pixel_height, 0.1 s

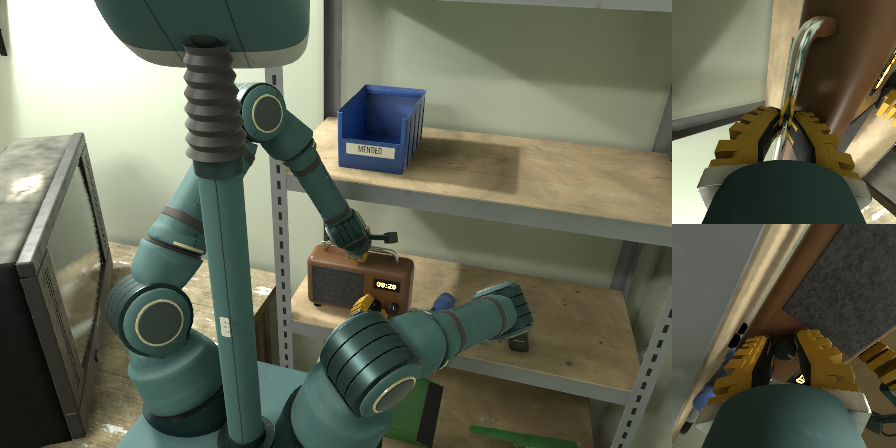R 98 822 1063, 30 0 95, -67 -71 21, 23. L 69 694 1137, 22 67 71, -20 75 -64, 7. Camera 875, 1 49 87, 100 -1 0

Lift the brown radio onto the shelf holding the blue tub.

R372307053498500494515 L361246182500500500494
